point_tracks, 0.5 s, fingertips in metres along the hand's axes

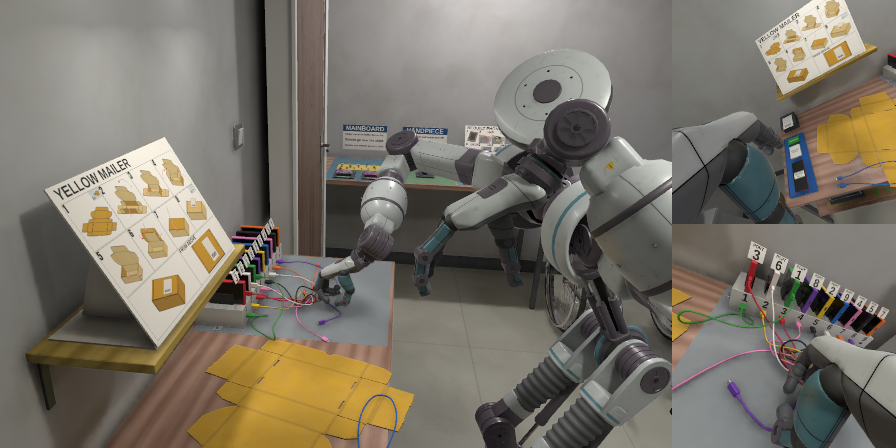R -10 249 1619, -7 96 26, -87 -19 45, 6, tips 24 39 134, 27 77 135, 8 54 93. L 201 82 788, -2 94 35, 100 -2 10, 119, tips 21 14 152, 30 -130 154, 6 -130 154. Base. Camera 825, 2 -94 -35
0: (334.4, 266.9, 1.588)
1: (335.4, 304.3, 1.613)
2: (328.0, 302.2, 1.625)
3 thumb: (0.024, 0.039, 0.134)
4 index: (0.027, 0.077, 0.135)
5 middle: (0.008, 0.054, 0.093)
10: (476.9, 201.4, 0.746)
11: (512.2, 275.8, 0.795)
12: (422.9, 278.2, 0.781)
13 thumb: (0.021, 0.014, 0.152)
14 index: (0.030, -0.130, 0.154)
15 middle: (0.006, -0.130, 0.154)
base: (0.000, 0.000, 0.000)

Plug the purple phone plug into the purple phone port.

0: (333.5, 273.4, 1.561)
1: (332.7, 311.5, 1.585)
2: (326.8, 308.3, 1.603)
3 thumb: (0.024, 0.039, 0.133)
4 index: (0.026, 0.078, 0.136)
5 middle: (0.008, 0.055, 0.093)
10: (476.7, 201.7, 0.746)
11: (511.9, 276.1, 0.794)
12: (422.7, 278.5, 0.781)
